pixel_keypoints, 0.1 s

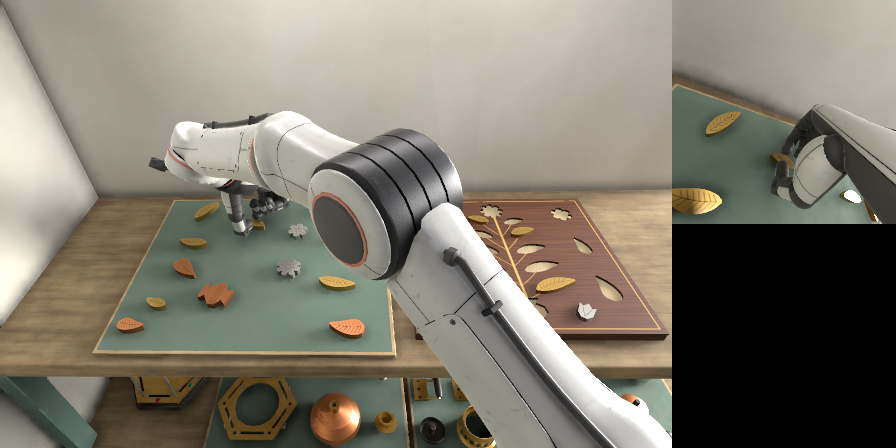R -177 0 921, 2 76 64, 38 -60 70, 4, tips 24 47 154, 25 83 157, 9 62 105, -14 57 94, -30 56 85. Base. Camera 605, -4 -76 -65

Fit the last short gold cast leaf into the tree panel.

R410431500417503503421495498t500499500i500499499m500500500r501500500l501500500 B500500500
